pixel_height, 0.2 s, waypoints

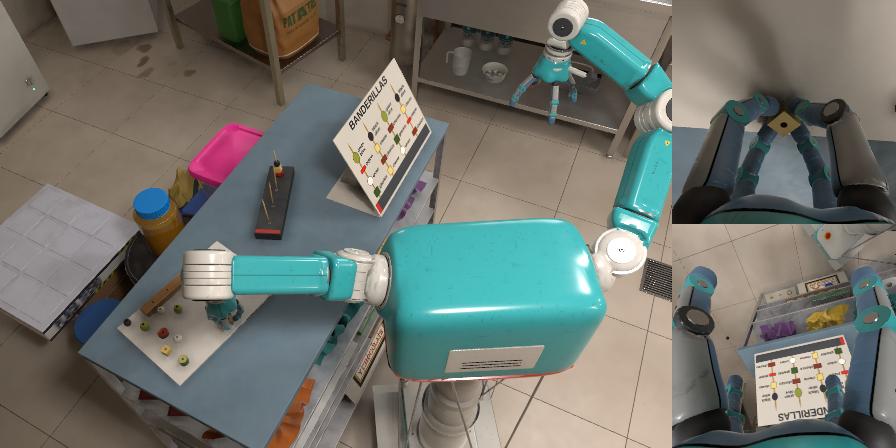R 457 877 1063, 0 100 0, -100 0 -3, 126, tips 0 -73 123, 72 0 123, 0 72 123, -72 0 123. L -352 1288 716, 1 100 1, -21 -1 98, 18, tips 0 15 124, 15 0 124, 0 -16 124, -16 0 124. Base. Camera 1313, -4 78 62, 100 5 0

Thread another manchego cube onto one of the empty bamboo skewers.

R542099436500500500500 L226316035500500500482t500488493i482500489m500518490r519500489 B500500500
